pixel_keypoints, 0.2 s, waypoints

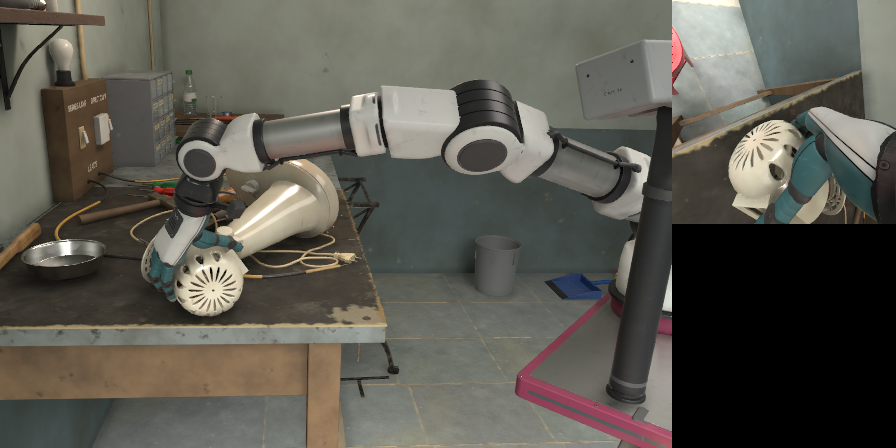R -221 77 1002, 23 53 81, -83 55 -12, 96, tips 15 -21 118, 21 111 120, 4 112 122, -12 109 120. Camera 457, 3 -95 -30

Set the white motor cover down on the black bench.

R334512499396539499337597499t502541507i499468507m500481504r500493502
